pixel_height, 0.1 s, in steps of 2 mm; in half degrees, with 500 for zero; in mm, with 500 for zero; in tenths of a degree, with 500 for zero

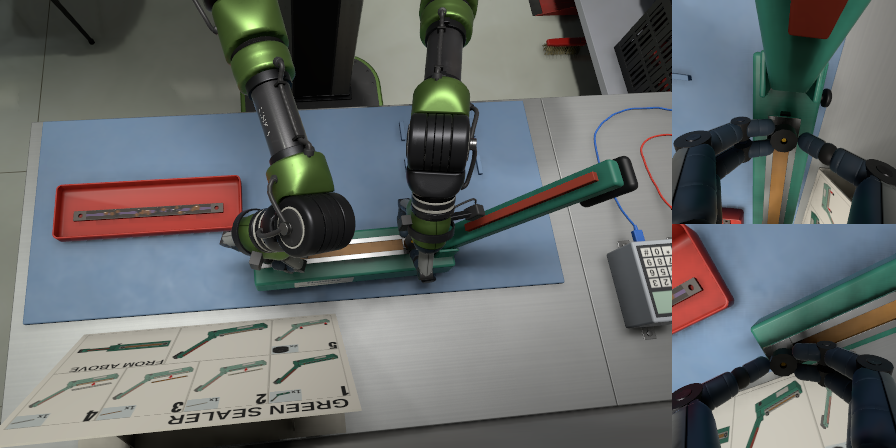R -57 806 212, 0 100 0, 97 0 -23, 21, tips 0 -22 129, 12 16 130, -12 17 130. L 177 806 239, 0 100 1, 13 1 -99, 22, tips 0 22 129, 12 -17 131, -12 -16 131. Base. Camera 1756, 6 95 32, 100 -6 0

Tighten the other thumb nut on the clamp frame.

R268256475500440500511t500496500i500506500m500506500 L411242475500440500510t500504499i500494499m500491499 B500500500
